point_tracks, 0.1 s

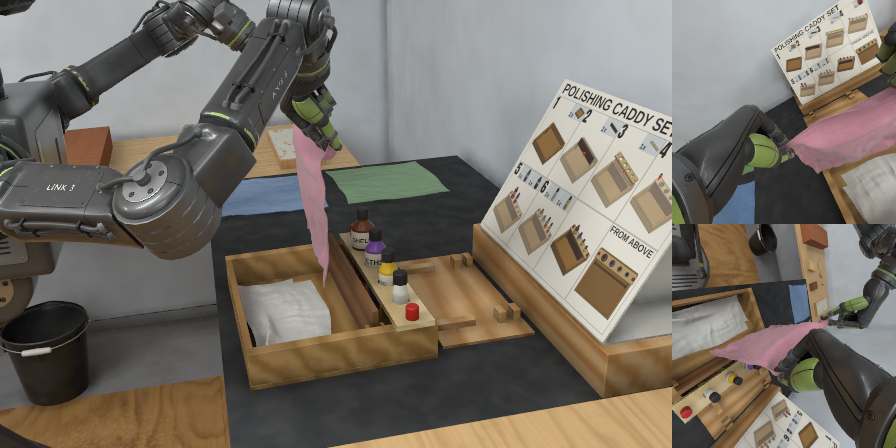R -10 -115 1017, 52 73 44, -53 -13 84, 0, tips 10 41 124, 20 46 124, 6 45 63, -10 43 56, -22 42 51. L -71 -202 1193, 21 94 28, -95 26 -15, 0, tips 15 -37 126, 16 -52 126, 6 -45 63, -10 -43 56, -22 -42 51. Base. Camera 591, -5 -92 -39
0: (282.9, 76.5, 0.964)
1: (332.0, 144.4, 1.008)
2: (324.9, 143.9, 1.025)
3: (0.010, 0.041, 0.124)
4: (0.020, 0.046, 0.124)
5: (0.006, 0.045, 0.063)
6: (-0.010, 0.043, 0.056)
7: (-0.022, 0.042, 0.051)
10: (277.3, 34.3, 1.160)
11: (287.7, 106.6, 1.192)
12: (299.0, 104.0, 1.195)
13: (0.015, -0.037, 0.126)
14: (0.016, -0.052, 0.126)
15: (0.006, -0.045, 0.063)
16: (-0.010, -0.043, 0.056)
17: (-0.022, -0.042, 0.051)
base: (0.000, 0.000, 0.000)

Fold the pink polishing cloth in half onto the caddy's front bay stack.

0: (288.5, 82.6, 0.949)
1: (338.1, 151.3, 0.993)
2: (330.6, 150.8, 1.011)
3: (0.017, 0.053, 0.120)
4: (0.020, 0.037, 0.120)
6: (-0.010, 0.044, 0.055)
10: (279.9, 38.0, 1.143)
11: (290.5, 111.2, 1.175)
12: (301.9, 108.5, 1.178)
13: (0.016, -0.054, 0.120)
14: (0.018, -0.039, 0.121)
15: (0.006, -0.044, 0.063)
16: (-0.010, -0.044, 0.055)
